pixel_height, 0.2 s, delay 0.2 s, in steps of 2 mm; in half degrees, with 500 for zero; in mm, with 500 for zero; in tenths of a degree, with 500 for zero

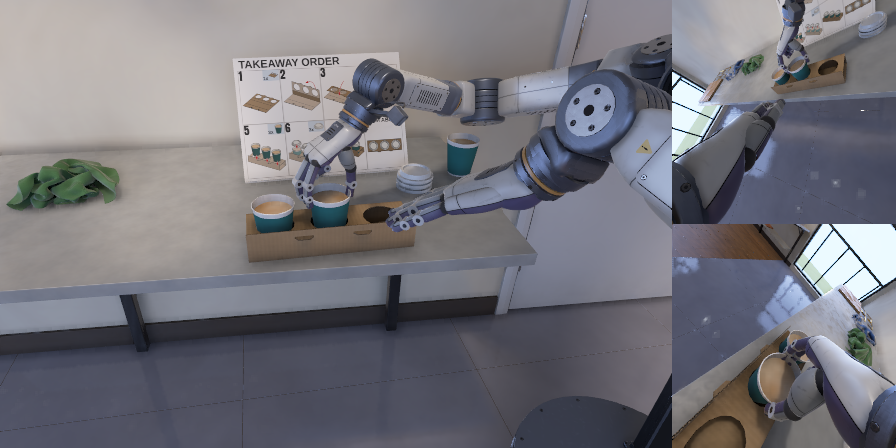R -13 417 779, 0 100 0, -91 0 -42, 69, tips 15 4 125, 24 89 125, 6 88 125, -10 43 56, -22 41 51. L 165 326 459, 0 100 0, 76 0 -65, 31, tips 56 -104 75, 27 -144 96, 5 -156 100, -18 -144 98, -40 -123 85. Base. Camera 1279, 0 52 85, 100 0 0

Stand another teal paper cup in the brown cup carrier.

R328201424500500500485t501514500i499492500m500493499r500500500l500500500 L472253476500500500499t499500500i500500500m500500500l500500500 B500500500
